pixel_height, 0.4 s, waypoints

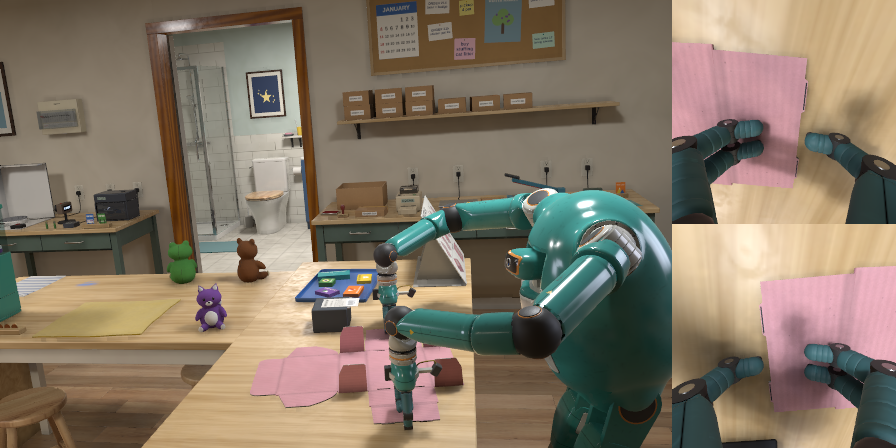R 108 732 1838, 0 100 -8, -1 -8 -100, 39, tips 0 -29 129, 12 27 130, -12 28 130. L 100 732 1313, 0 100 8, -2 8 -100, 40, tips 0 29 129, 12 -28 130, -12 -28 131. Base. Camera 732, -2 21 98, 100 8 0

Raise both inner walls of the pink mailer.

R390333000500500500501t500500501i500500500m500499501 L405415000500500500501t500500501i500500500m500500500 B500500500
